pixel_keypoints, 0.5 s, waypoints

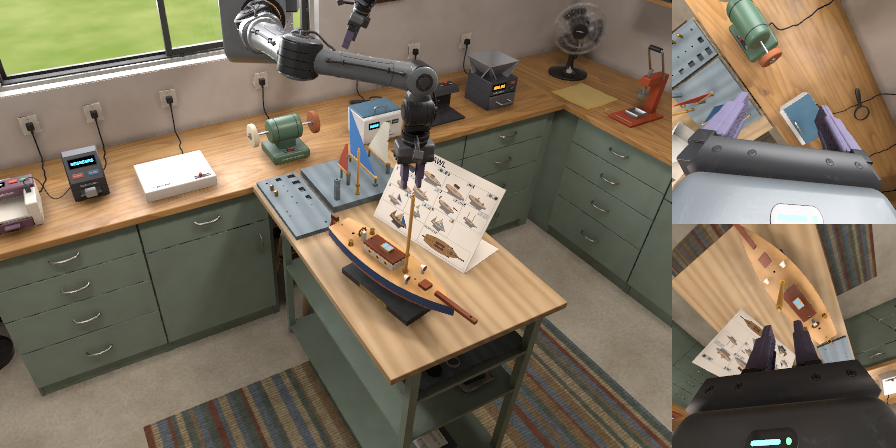R 199 -111 1488, 0 79 61, -99 9 -12, 28. L 53 -732 2240, -34 70 62, 28 -56 78, 94. Base. Camera 1237, 0 -79 -61

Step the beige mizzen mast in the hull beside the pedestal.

R554355620560409613544410615 L523184500516220500508233500 B500500500
